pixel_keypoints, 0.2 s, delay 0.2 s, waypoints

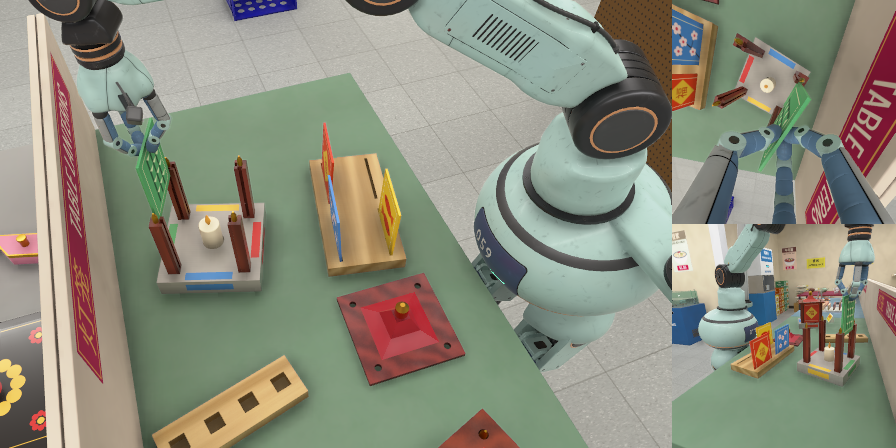R -282 -116 808, 6 62 78, -100 6 3, 1, tips 0 -11 146, 5 4 145, -7 4 145. Base. Camera 1630, 1 -62 -78

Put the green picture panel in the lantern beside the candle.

R289327557321418551310418550t500508496i492494494m508495495 B500500500
